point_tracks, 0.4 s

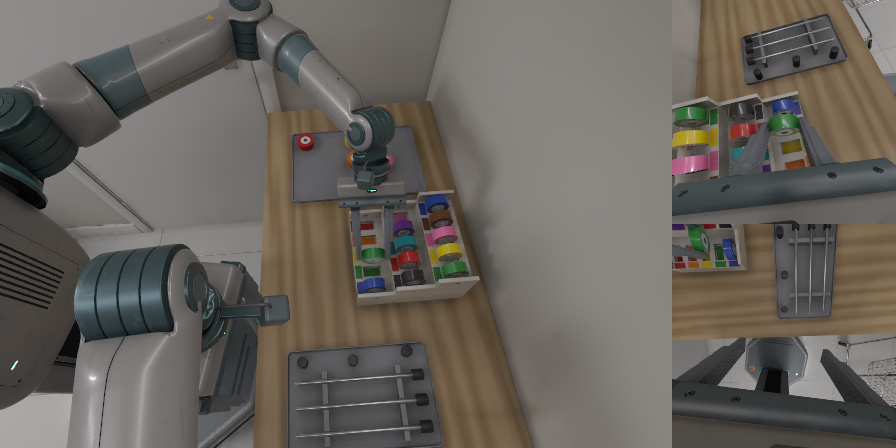R -134 177 473, 3 48 88, -11 87 -47, 128. L 80 61 696, 8 89 46, -100 5 8, 49. Base. Camera 1556, -3 -48 -88
0: (213.0, 329.0, 0.368)
1: (254.4, 295.1, 0.508)
2: (229.5, 402.9, 0.438)
10: (370.7, 200.0, 0.641)
11: (356.2, 252.1, 0.699)
12: (388.6, 250.9, 0.694)
base: (0.000, 0.000, 0.000)

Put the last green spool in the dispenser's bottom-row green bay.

0: (212.9, 328.7, 0.368)
1: (254.4, 294.9, 0.508)
2: (229.5, 402.5, 0.438)
10: (368.5, 210.8, 0.679)
11: (355.9, 262.8, 0.723)
12: (384.7, 260.5, 0.723)
